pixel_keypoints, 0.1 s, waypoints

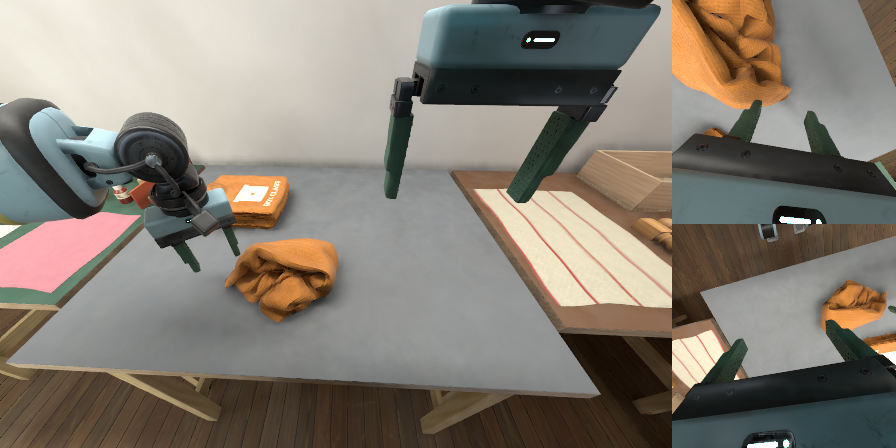R 114 -37 211, 0 75 66, -100 -4 4, 110. L -225 60 419, 1 75 66, -85 35 -39, 60. Base. Head 3 41. Camera 407, 0 -75 -66

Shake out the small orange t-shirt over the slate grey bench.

L354475516361568503400535521 B500500500
